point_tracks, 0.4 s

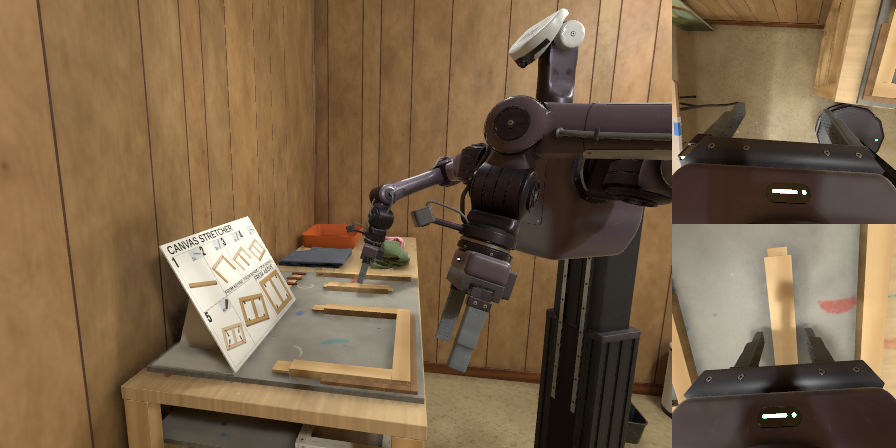R 87 177 1252, -28 93 22, 19 -17 97, 58. L 148 154 479, -32 95 2, 16 3 99, 110. Base. Camera 444, 0 -99 -17
0: (371.7, 242.6, 1.226)
1: (359.5, 279.2, 1.214)
2: (362.3, 272.1, 1.290)
10: (480.1, 254.3, 0.477)
11: (443.3, 329.8, 0.544)
12: (458.5, 359.4, 0.415)
base: (0.000, 0.000, 0.000)

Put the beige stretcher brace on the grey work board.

0: (369.7, 248.8, 1.230)
1: (357.4, 285.3, 1.219)
2: (360.4, 277.9, 1.294)
10: (480.5, 254.1, 0.477)
11: (443.6, 329.5, 0.544)
12: (458.9, 359.1, 0.415)
